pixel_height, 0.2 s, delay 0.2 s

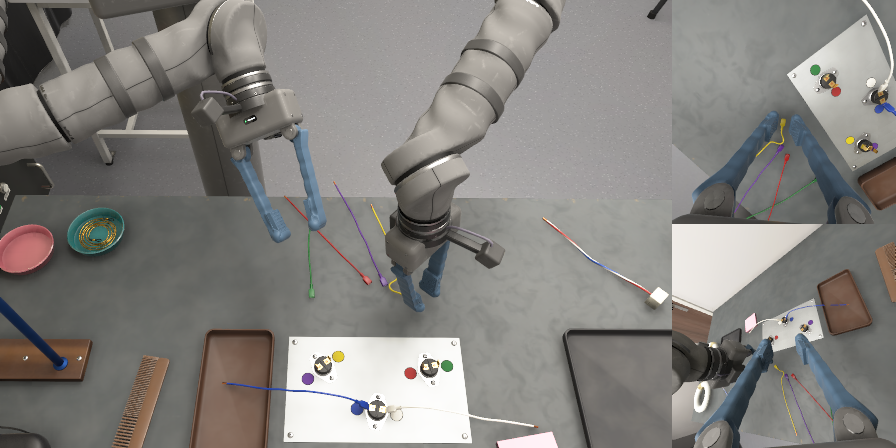R -47 613 424, 34 60 -73, -88 47 -3, 36. L 128 756 401, 10 99 -10, -71 0 -70, 18. Camera 805, 0 82 57, 100 0 0

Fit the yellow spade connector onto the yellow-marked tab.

R300219196495501498500 L418303019501501500500
